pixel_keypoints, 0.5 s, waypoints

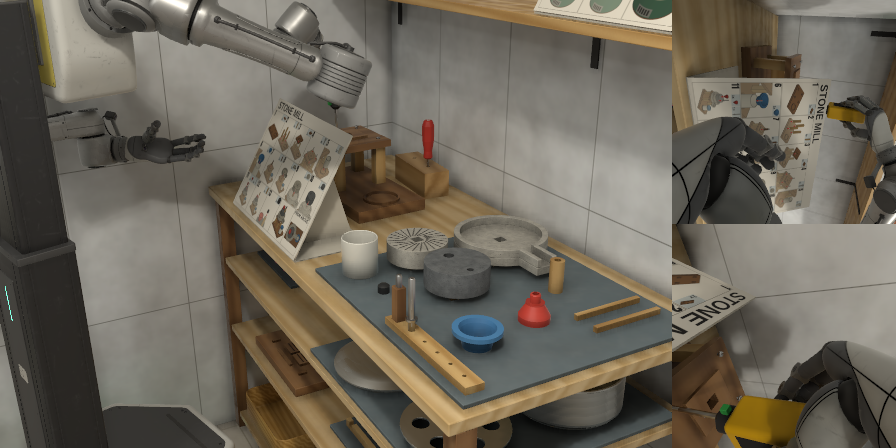R -7 -361 1954, 67 52 53, -44 -30 84, 36, tips 14 23 134, 25 74 135, 6 75 135, -11 75 131. L -374 -220 1872, 68 -29 -67, -73 -29 -62, 104, tips 9 10 133, 25 -112 135, 6 -113 135, -11 -113 131. Base. Camera 1520, -3 -93 -37

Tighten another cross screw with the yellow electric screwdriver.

R463242502500290505493286498t506546481i497476492m500488496r500493498 L317387500t500500500i500500500m500500500 B500500500
